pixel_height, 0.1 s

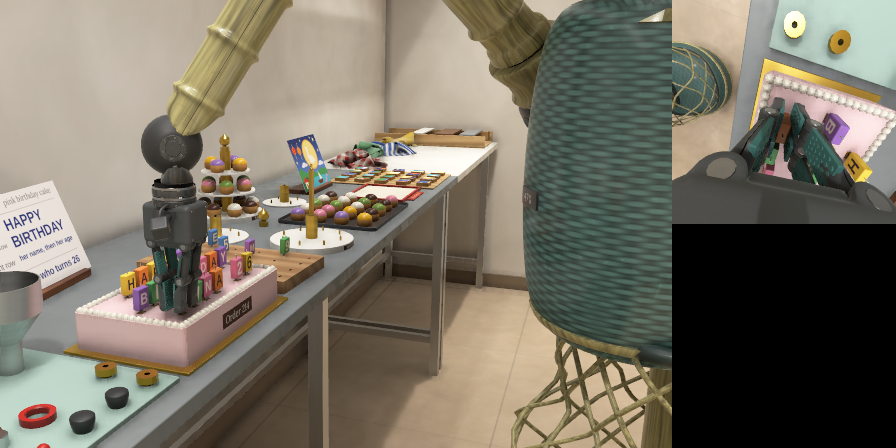R -239 350 983, -1 100 0, -94 -1 35, 11. Base. Camera 447, 0 23 97, 100 0 0

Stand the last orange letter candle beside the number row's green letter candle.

R178295096500500500523 B500500500
